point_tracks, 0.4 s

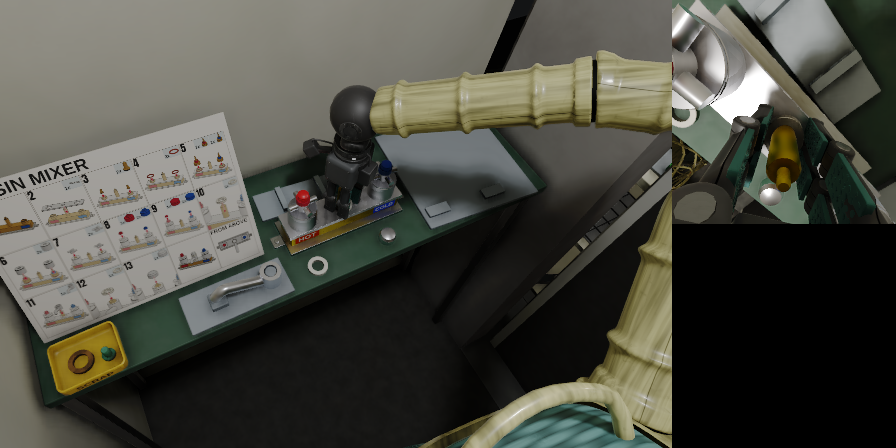R 14 -48 947, -9 54 84, 53 -69 50, 33. Base. Camera 832, 8 -54 -84
0: (348.6, 158.8, 0.846)
1: (334.8, 207.6, 0.934)
2: (348.9, 189.6, 0.960)
base: (0.000, 0.000, 0.000)

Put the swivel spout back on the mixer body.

0: (348.9, 158.7, 0.845)
1: (333.8, 209.1, 0.931)
2: (350.3, 188.0, 0.962)
